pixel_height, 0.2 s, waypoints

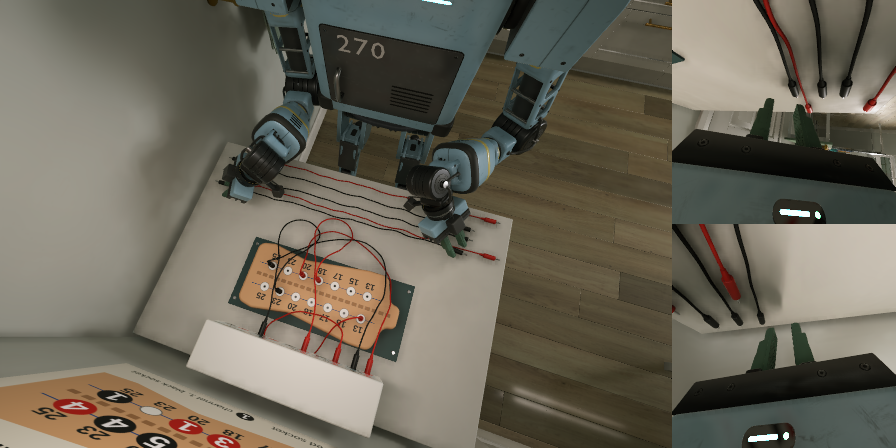R -324 775 374, -66 75 6, -9 0 -100, 22. L 261 790 209, 45 74 -50, 75 -1 66, 29. Base. Camera 836, -4 94 33, 100 5 0

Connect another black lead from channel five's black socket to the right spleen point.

R222176046500519500500 L455246047499500501500 B500500500
